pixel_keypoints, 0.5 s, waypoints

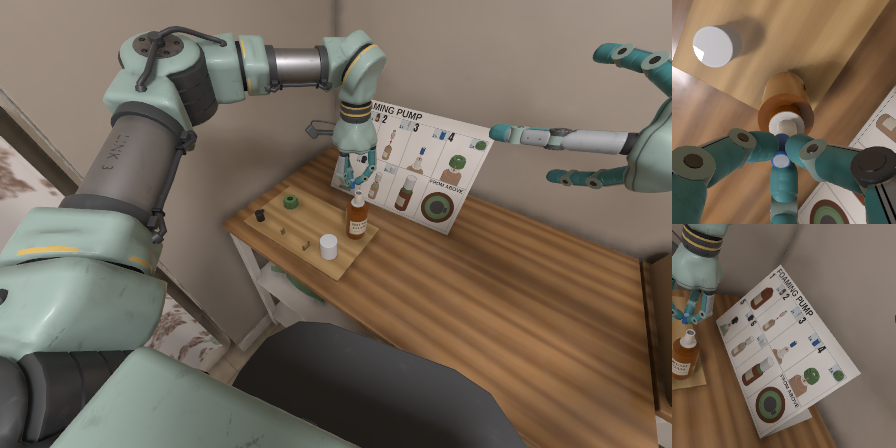R 267 -119 300, -31 -47 83, 95 -20 24, 142, tips 0 -82 147, 71 41 147, -71 41 147. L 39 -107 593, 1 68 73, -41 -67 62, 8, tips 0 10 146, 11 -6 146, -11 -6 146. Base. Head 20 47. Camera 1367, 0 -68 -73

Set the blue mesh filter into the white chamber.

R864382499 L526361503521429499525436507t500492496i488507493m511506493 B500500500
